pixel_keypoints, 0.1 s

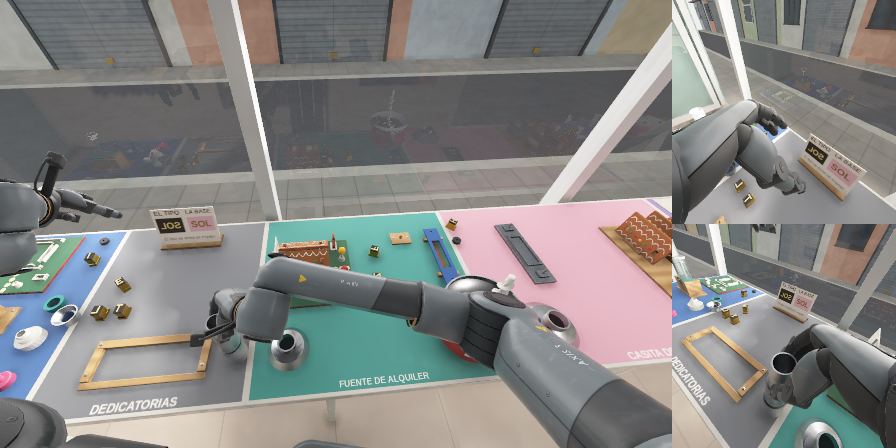R -248 220 574, -41 75 51, -41 -65 63, 30, tips 16 22 123, 26 69 124, 6 69 124, -13 40 63. L -525 -35 590, 22 17 96, 93 27 -26, 80, tips 17 2 124, 28 -95 125, 6 -95 124, -13 -40 67. Base. Camera 729, 0 -69 -72

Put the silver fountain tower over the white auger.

R396598498385662506382640490t503524493i499487497m500488496r500500497 L191452500280485499246466502t500500500i500500500m500500500r500500500 B500500500
